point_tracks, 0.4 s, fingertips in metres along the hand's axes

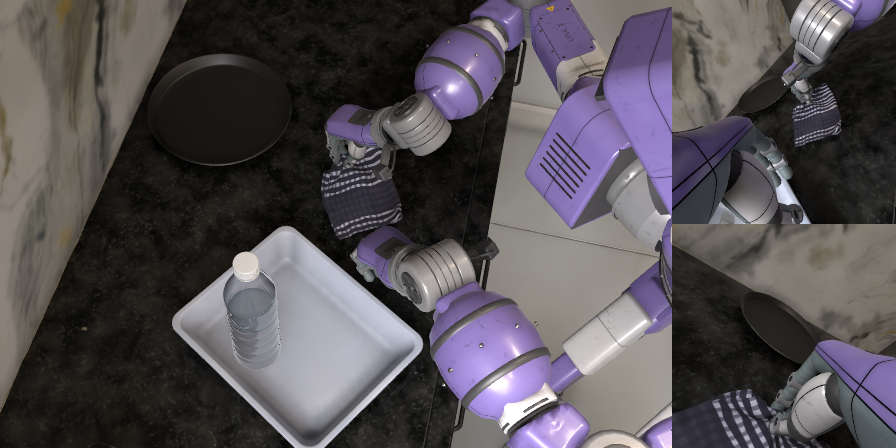R 11 -109 1512, -10 44 89, -78 -59 20, 1, tips 15 37 126, 21 53 126, 3 52 126, -13 47 122. L 82 74 1285, 7 48 87, 58 69 -43, 28, tips 15 -25 124, 21 -68 126, 4 -68 126, -13 -69 121. Camera 1259, 2 -53 -85
0: (350.1, 117.1, 1.405)
1: (346.9, 160.2, 1.510)
2: (336.9, 152.9, 1.514)
3 thumb: (0.015, 0.037, 0.126)
4 index: (0.021, 0.053, 0.126)
5 middle: (0.003, 0.052, 0.126)
6 ring: (-0.013, 0.047, 0.122)
10: (392.4, 235.1, 1.181)
11: (404.2, 288.1, 1.275)
12: (383.0, 263.3, 1.296)
13 thumb: (0.015, -0.025, 0.124)
14 index: (0.021, -0.068, 0.126)
15 middle: (0.004, -0.068, 0.126)
16 ring: (-0.013, -0.069, 0.121)

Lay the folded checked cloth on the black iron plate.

0: (331.0, 102.9, 1.411)
1: (315.1, 140.7, 1.518)
2: (304.7, 134.2, 1.516)
3 thumb: (0.017, 0.055, 0.119)
4 index: (0.020, 0.042, 0.123)
5 middle: (0.004, 0.047, 0.124)
10: (392.4, 235.1, 1.181)
11: (404.2, 288.1, 1.275)
12: (383.0, 263.4, 1.296)
13 thumb: (0.015, -0.024, 0.124)
